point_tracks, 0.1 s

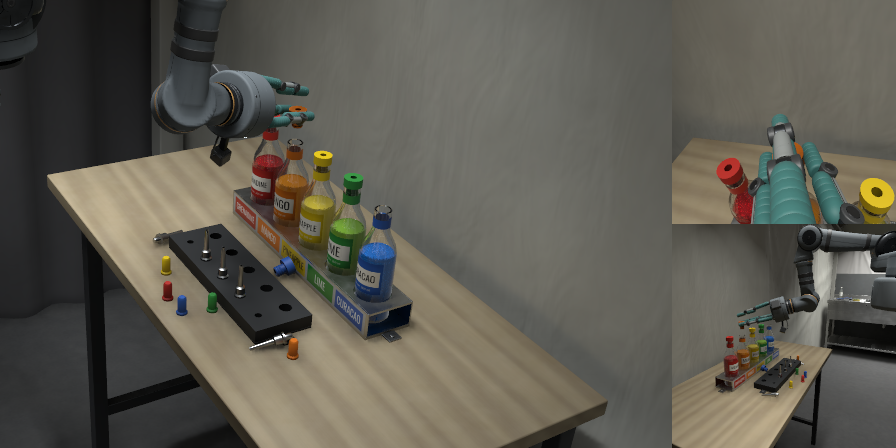R -62 -194 1597, 50 -9 86, 84 -20 -51, 33. Camera 883, 9 -87 -49
0: (255.5, 104.3, 1.493)
1: (284.2, 109.2, 1.610)
2: (310.3, 101.0, 1.583)

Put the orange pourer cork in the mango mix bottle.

0: (255.3, 106.2, 1.496)
1: (286.0, 110.4, 1.610)
2: (307.8, 103.7, 1.588)
